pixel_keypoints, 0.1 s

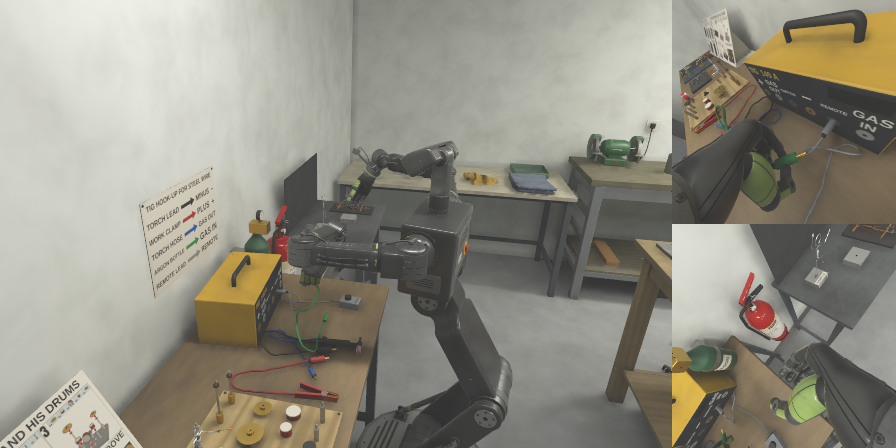R 46 -92 1872, -53 78 -33, -20 27 94, 32, tips 15 23 124, 21 70 125, 4 70 126, -13 71 122, -27 72 109. L -100 220 1672, -14 83 54, 57 -38 73, 3, tips 18 -33 107, 19 -55 109, 7 -46 63, -10 -43 55, -22 -42 51. Base. Camera 947, 1 -92 -38

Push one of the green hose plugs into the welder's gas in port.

R527440499508465504509473503t500500500r500500499l500500500 L474546528471582525469585529t503481488i506524481m500500500r500499500l501499500 B500500500
